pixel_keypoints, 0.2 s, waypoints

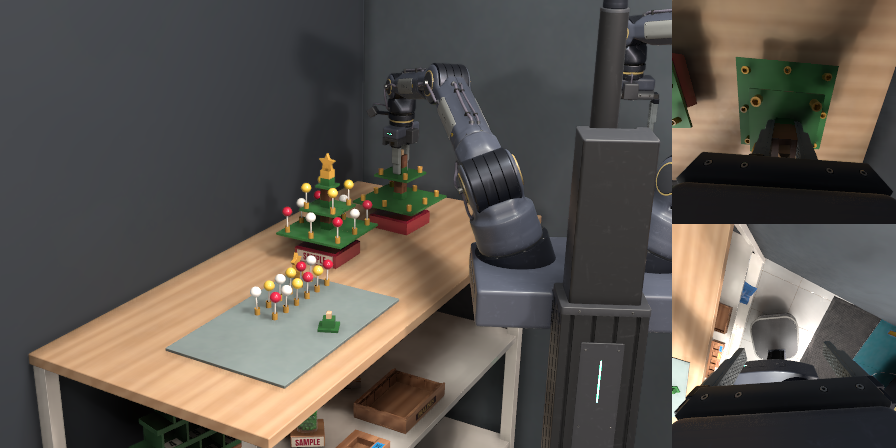R 662 -221 2299, 0 94 35, 100 3 -7, 110. L 173 -151 2675, 0 94 35, 58 -29 76, 26. Base. Camera 962, 0 -94 -35

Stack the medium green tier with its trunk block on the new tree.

R789279500756355500812357500 L564359502564423498560425506 B500500500
